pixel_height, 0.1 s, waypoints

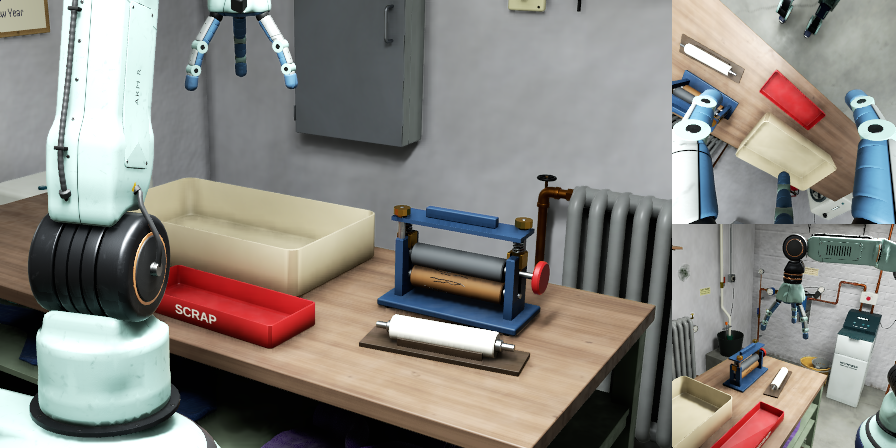R -140 208 1382, 0 100 0, -91 0 41, 142, tips 0 -82 147, 71 41 147, -71 41 147. Base. Camera 638, 0 30 95, 100 0 0

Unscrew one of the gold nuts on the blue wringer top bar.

R240075430500500500500 B516451499
